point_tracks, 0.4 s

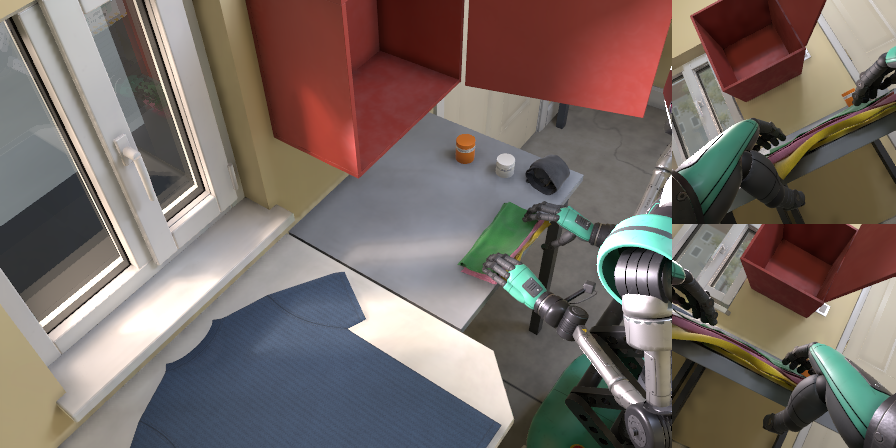R 521 20 1836, -67 24 70, -56 -78 -27, 80, tips 15 -1 124, 21 94 126, 4 95 125, -13 95 122, -28 95 107. L 414 122 1752, -36 -6 93, 56 78 27, 80, tips 15 1 124, 21 -94 125, 4 -94 125, -13 -94 121, -27 -94 107. Base. Camera 2169, -9 -67 -73
0: (578.3, 219.6, 1.752)
1: (545.2, 245.8, 1.849)
2: (526.6, 215.8, 1.822)
3: (0.015, -0.001, 0.124)
4: (0.021, 0.094, 0.126)
5: (0.004, 0.095, 0.125)
6: (-0.013, 0.095, 0.122)
7: (-0.028, 0.095, 0.107)
10: (532.7, 278.4, 1.640)
11: (512.4, 287.5, 1.765)
12: (492.4, 256.6, 1.739)
13: (0.015, 0.001, 0.124)
14: (0.021, -0.094, 0.125)
15: (0.004, -0.094, 0.125)
16: (-0.013, -0.094, 0.121)
17: (-0.027, -0.094, 0.107)
base: (0.000, 0.000, 0.000)

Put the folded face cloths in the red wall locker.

0: (575.1, 220.2, 1.760)
1: (542.9, 246.7, 1.858)
2: (523.9, 216.8, 1.832)
4: (0.021, 0.094, 0.125)
10: (529.3, 279.0, 1.649)
11: (509.9, 288.4, 1.774)
12: (489.5, 257.6, 1.748)
16: (-0.013, -0.095, 0.121)
17: (-0.028, -0.096, 0.107)
